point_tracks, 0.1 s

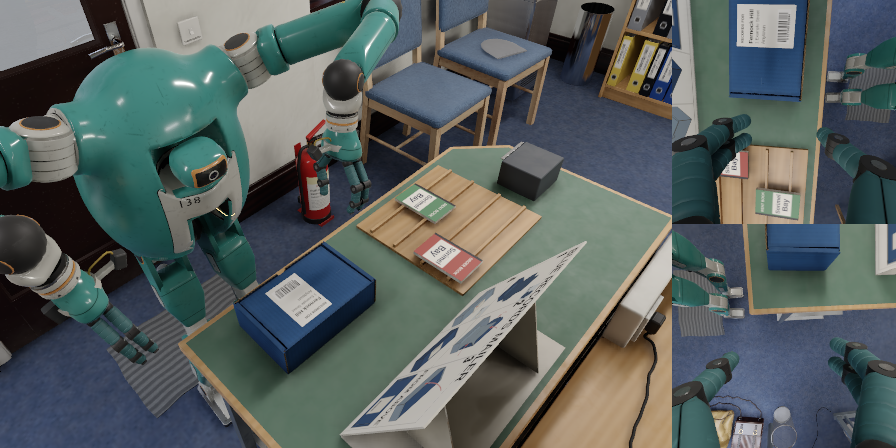R -329 169 786, 29 61 73, 69 40 -60, 100, tips 0 -59 145, 12 58 147, -12 58 147. L 7 -55 1008, -3 85 52, -69 -39 61, 72, tips 0 45 146, 12 -44 147, -12 -44 146. Base. Camera 847, -4 -73 -69
0: (74.8, 290.9, 0.698)
1: (110.1, 311.0, 0.822)
2: (143.5, 350.9, 0.750)
3: (0.000, -0.059, 0.145)
4: (0.012, 0.058, 0.147)
5: (-0.012, 0.058, 0.147)
10: (340.2, 139.7, 0.946)
11: (323.0, 187.6, 1.036)
12: (354.6, 204.0, 0.980)
13: (0.000, 0.045, 0.146)
14: (0.012, -0.044, 0.147)
15: (-0.012, -0.044, 0.146)
base: (0.000, 0.000, 0.000)

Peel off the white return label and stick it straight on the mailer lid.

0: (74.8, 291.4, 0.698)
1: (110.0, 311.4, 0.822)
2: (143.4, 351.4, 0.750)
5: (-0.012, 0.057, 0.146)
10: (344.4, 133.5, 0.955)
11: (326.7, 181.9, 1.044)
12: (358.2, 197.6, 0.988)
13: (0.000, 0.046, 0.146)
15: (-0.012, -0.044, 0.147)
